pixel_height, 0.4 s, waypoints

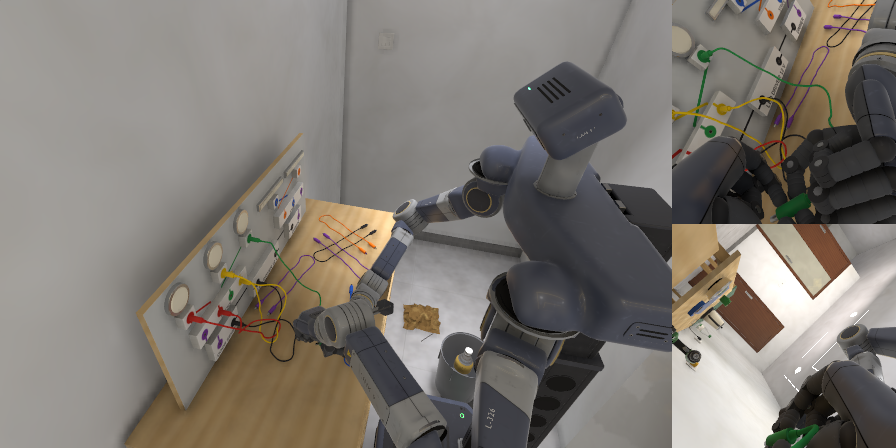R -10 678 484, -85 -22 -47, 49 0 -87, 1, tips 18 35 106, 18 57 108, 6 44 66, -10 40 58, -21 40 53. L -19 689 482, -5 100 -3, 48 0 -88, 3, tips 18 -34 107, 18 -58 109, 6 -45 63, -10 -43 56, -22 -42 51. Base. Camera 878, 1 59 80, 100 -2 0

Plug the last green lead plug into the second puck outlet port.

R323341200500500500499t501511494i503487493m500500497r499501499l500501498 L317342201500500500514t499509500i499488499m500501506r500501503l500501504 B500500500
